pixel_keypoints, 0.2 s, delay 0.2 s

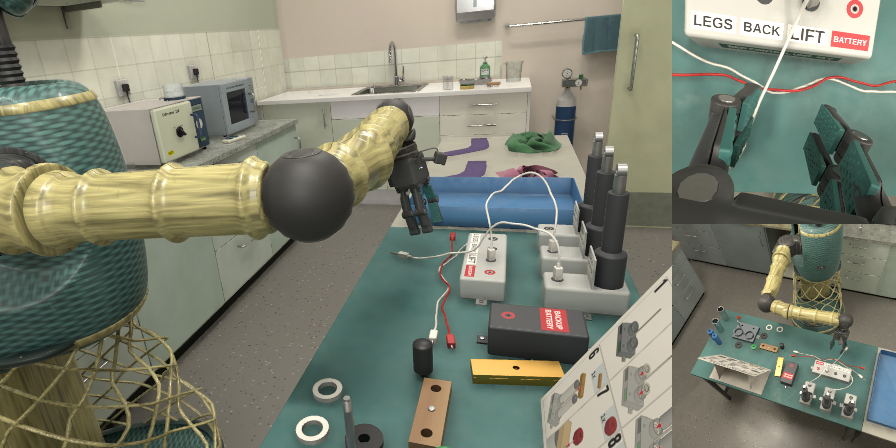R 196 -6 1058, 33 92 20, -49 35 -80, 54. Camera 519, -9 -93 -36

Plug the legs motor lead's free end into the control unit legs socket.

R574420522584488534568503541
